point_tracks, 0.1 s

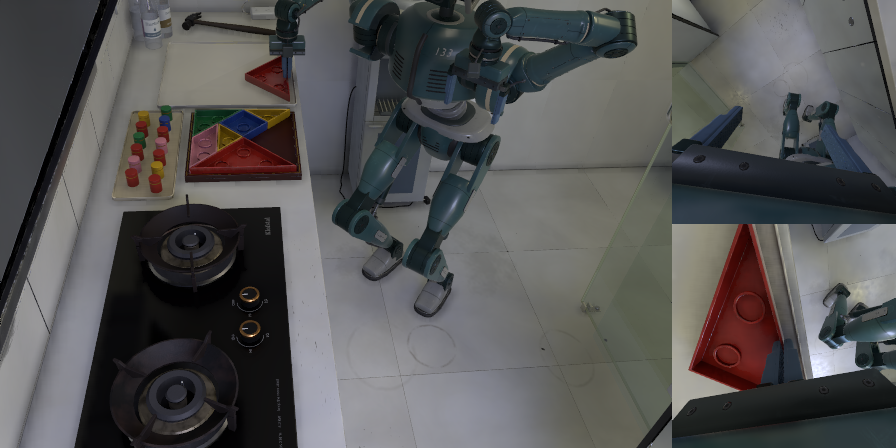R -158 -486 1995, -6 74 67, 99 -4 12, 3. L 306 -262 1396, -6 74 67, -78 -45 43, 110. Base. Camera 1021, 6 -74 -67
0: (286.1, 37.1, 1.914)
1: (282.4, 72.2, 1.993)
2: (289.6, 72.2, 1.996)
10: (482.3, 58.2, 1.315)
11: (445.9, 96.4, 1.424)
12: (496.4, 117.8, 1.368)
base: (0.000, 0.000, 0.000)

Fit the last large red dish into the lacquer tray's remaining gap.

0: (286.2, 33.5, 1.906)
1: (282.9, 68.8, 1.985)
2: (289.2, 68.8, 1.988)
